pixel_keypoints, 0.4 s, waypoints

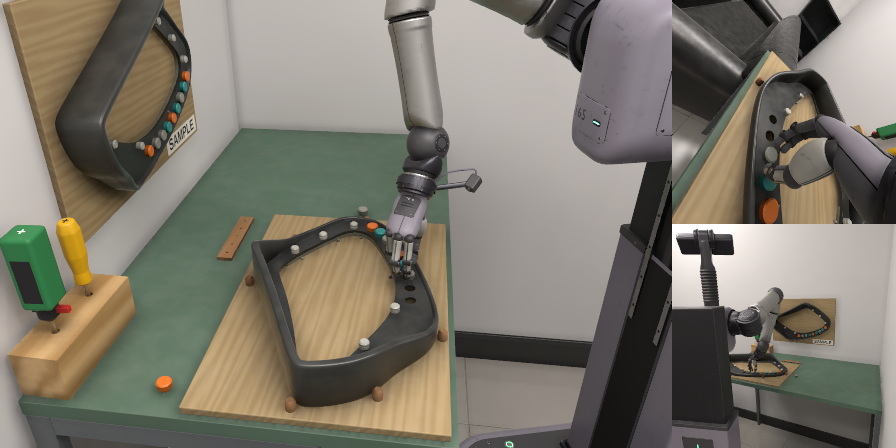R 119 67 968, 2 87 49, -47 44 -76, 26, tips 12 20 104, 20 59 106, 5 58 106, -8 35 51. Base. Camera 583, -1 -87 -49

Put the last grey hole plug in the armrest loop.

R544397634550478625535494628t500500500i500500500m500500500r500499504 B500500500
